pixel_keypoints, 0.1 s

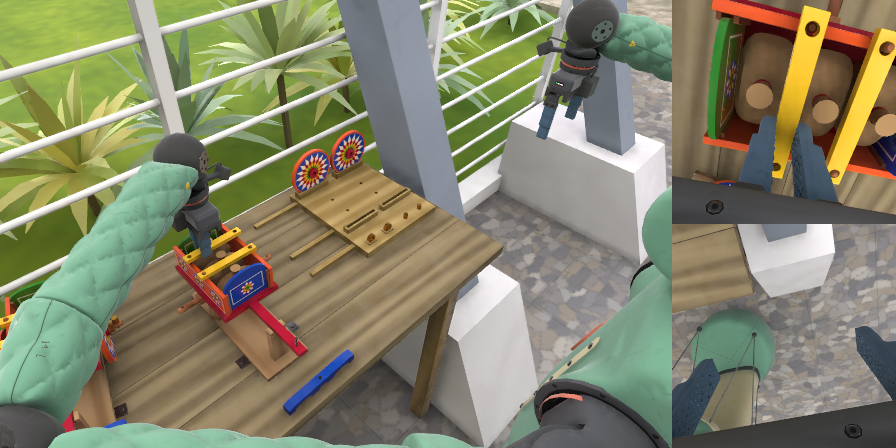R 474 -217 1031, 0 74 67, 73 -46 50, 110. L -262 46 948, -1 74 67, 68 49 -54, 14. Base. Camera 833, 0 -74 -67

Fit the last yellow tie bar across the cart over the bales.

R737268500 L356471509370544513365536504 B500500500
